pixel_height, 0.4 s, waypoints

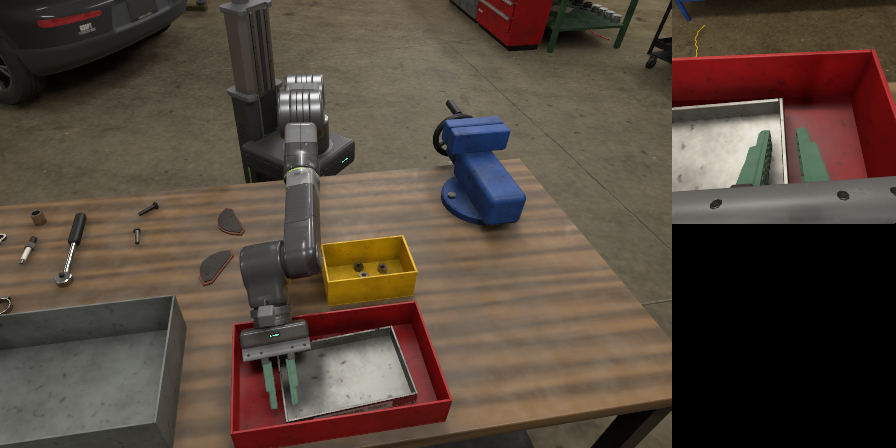R -89 712 377, 16 67 -73, -98 0 -22, 24. Camera 738, 0 66 75, 100 0 0

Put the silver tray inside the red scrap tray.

R283396029500500500501
